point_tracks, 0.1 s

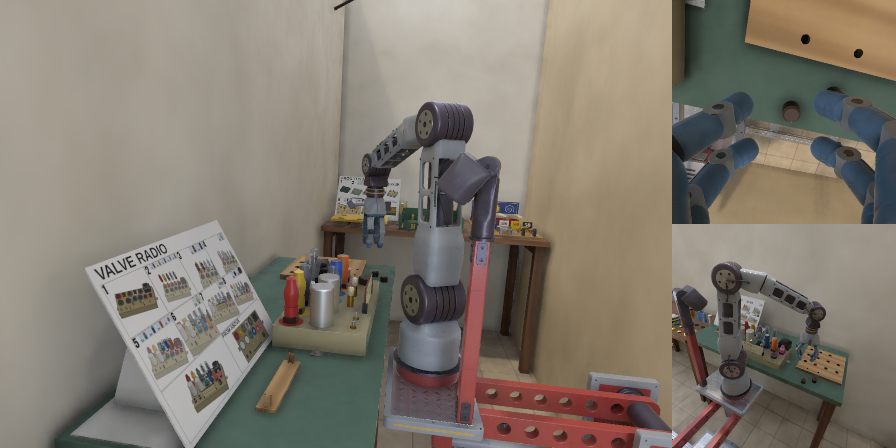R 121 58 1426, -3 98 18, -10 -18 98, 40, tips 19 -28 147, 18 28 147, -18 27 147, -18 -27 147. Base. Camera 426, 4 -98 -18
0: (373.5, 204.7, 1.405)
1: (373.4, 242.7, 1.397)
2: (370.1, 238.7, 1.455)
3: (0.019, -0.028, 0.147)
4: (0.018, 0.028, 0.147)
5: (-0.018, 0.027, 0.147)
6: (-0.018, -0.027, 0.147)
base: (0.000, 0.000, 0.000)

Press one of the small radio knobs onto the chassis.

0: (373.4, 204.7, 1.404)
1: (373.4, 242.8, 1.397)
2: (370.0, 238.7, 1.455)
3: (0.018, -0.028, 0.147)
5: (-0.018, 0.028, 0.146)
6: (-0.018, -0.028, 0.146)
base: (0.000, -0.040, -0.001)
